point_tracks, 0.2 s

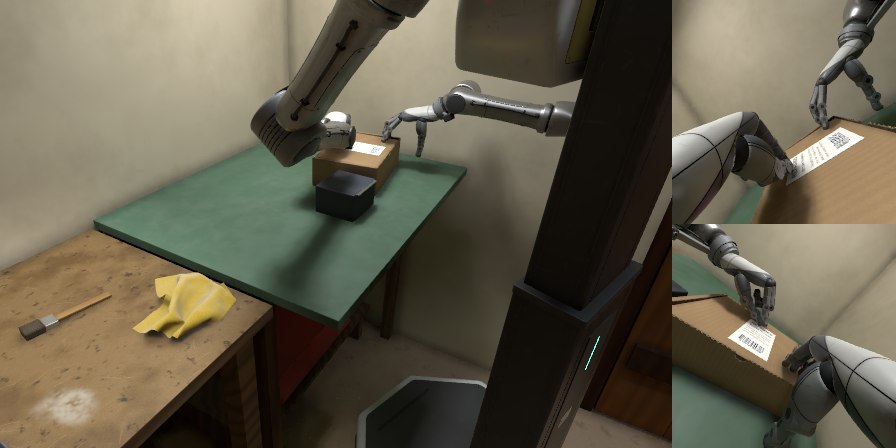R 200 -238 1362, -27 77 58, -85 -47 23, 95, tips 10 -4 134, 25 107 136, 6 107 135, -11 107 132. L 29 -241 1324, 19 39 90, -29 90 -33, 0, tips 19 -51 133, 17 -60 137, 7 -48 69, -11 -46 62. Base. Camera 1350, 3 -87 -50
0: (415.6, 108.1, 1.292)
1: (417.8, 152.7, 1.349)
2: (384.3, 136.3, 1.375)
3: (0.010, -0.004, 0.134)
4: (0.025, 0.107, 0.136)
5: (0.006, 0.107, 0.135)
6: (-0.011, 0.107, 0.132)
10: (337.1, 116.7, 1.216)
11: (343.8, 144.2, 1.321)
12: (345.7, 138.5, 1.328)
13: (0.019, -0.051, 0.133)
14: (0.017, -0.060, 0.137)
15: (0.007, -0.048, 0.069)
16: (-0.011, -0.046, 0.062)
base: (0.000, 0.000, 0.000)

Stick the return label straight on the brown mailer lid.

0: (415.1, 109.2, 1.295)
1: (419.2, 154.1, 1.348)
2: (383.8, 137.7, 1.379)
3: (0.009, -0.010, 0.133)
4: (0.025, 0.114, 0.135)
5: (0.006, 0.107, 0.137)
6: (-0.011, 0.113, 0.132)
10: (337.3, 116.6, 1.217)
11: (343.9, 144.2, 1.322)
12: (345.8, 138.5, 1.328)
13: (0.017, -0.050, 0.133)
14: (0.019, -0.050, 0.134)
15: (0.007, -0.048, 0.072)
16: (-0.011, -0.045, 0.065)
